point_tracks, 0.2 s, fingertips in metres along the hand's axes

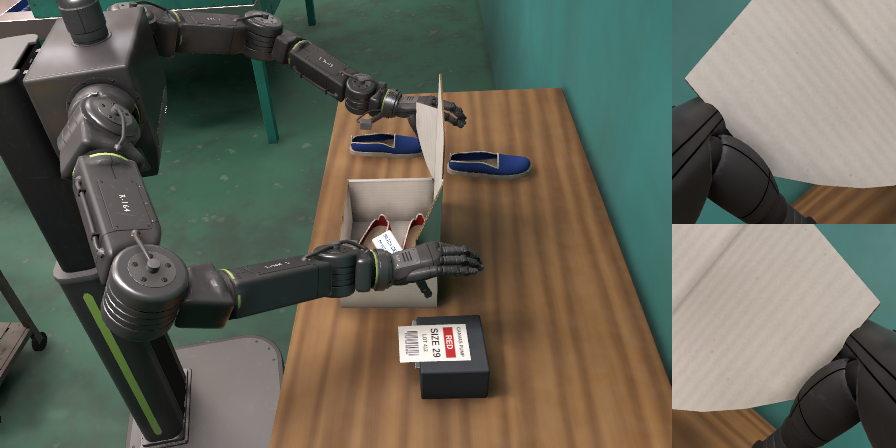R 187 84 1003, 71 45 54, 69 -61 -40, 81, tips 11 -11 103, 18 89 104, 3 89 105, -11 90 102, -23 85 87. L 231 -195 1330, 67 70 25, -66 40 64, 81, tips 12 11 103, 18 -89 104, 3 -89 106, -11 -90 102, -23 -88 86. Base. Camera 895, -10 -76 -64
0: (401.5, 242.3, 0.937)
1: (426.1, 291.3, 1.023)
2: (473.1, 256.1, 0.983)
3 thumb: (0.011, -0.011, 0.103)
4 index: (0.018, 0.089, 0.104)
5 middle: (0.003, 0.089, 0.105)
6 ring: (-0.011, 0.090, 0.102)
7 little: (-0.023, 0.085, 0.087)
10: (406.1, 91.5, 1.300)
11: (424.0, 144.2, 1.362)
12: (459.6, 121.5, 1.298)
13 thumb: (0.012, 0.011, 0.103)
14 index: (0.018, -0.089, 0.104)
15 middle: (0.003, -0.089, 0.106)
16 ring: (-0.011, -0.090, 0.102)
17 little: (-0.023, -0.088, 0.086)
base: (0.000, 0.000, 0.000)

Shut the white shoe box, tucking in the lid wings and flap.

0: (378.8, 237.6, 0.958)
1: (404.8, 286.5, 1.043)
2: (450.1, 252.0, 1.002)
3 thumb: (0.014, -0.010, 0.103)
4 index: (0.018, 0.089, 0.105)
5 middle: (0.003, 0.090, 0.105)
7 little: (-0.024, 0.088, 0.086)
10: (388.8, 98.0, 1.295)
11: (407.7, 150.5, 1.358)
12: (442.6, 128.1, 1.294)
13 thumb: (0.014, 0.011, 0.103)
